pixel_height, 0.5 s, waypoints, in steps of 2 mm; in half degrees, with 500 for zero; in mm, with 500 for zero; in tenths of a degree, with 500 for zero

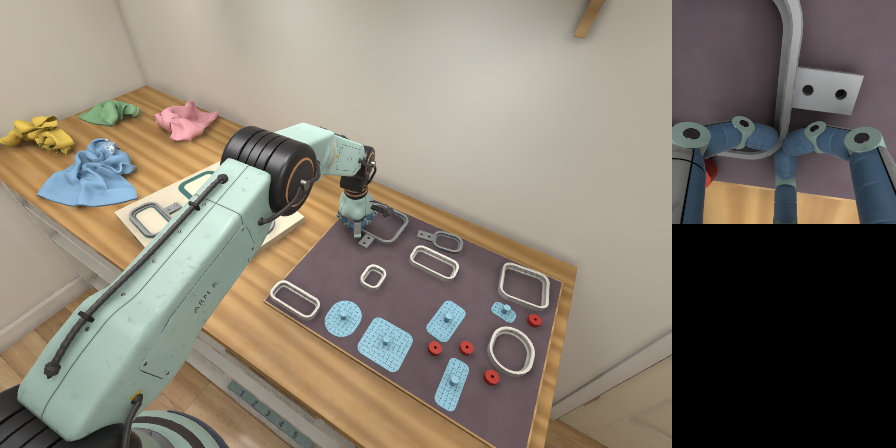R 87 714 662, 10 99 6, -85 12 -51, 3, tips 0 -14 132, 5 5 132, -6 5 132. Base. Camera 1551, 3 72 69, 100 -4 0

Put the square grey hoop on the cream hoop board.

R358213450500500500505t500517487i481487478m520485478 B500500500
